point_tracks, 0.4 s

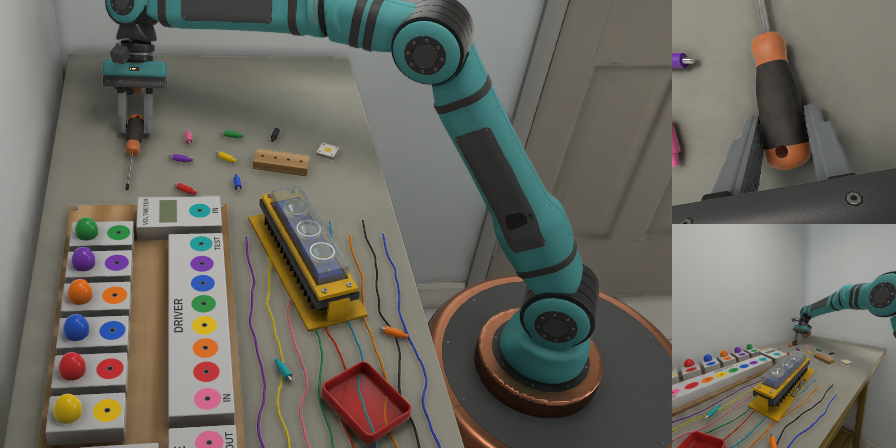R -373 -181 1606, -4 98 20, -99 -2 -13, 32. Camera 971, 10 -75 -65
0: (134.5, 60.0, 1.582)
1: (148.9, 126.0, 1.609)
2: (120.3, 125.1, 1.603)

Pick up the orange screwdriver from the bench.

0: (130.6, 36.3, 1.505)
1: (146.7, 102.3, 1.563)
2: (118.7, 101.3, 1.556)
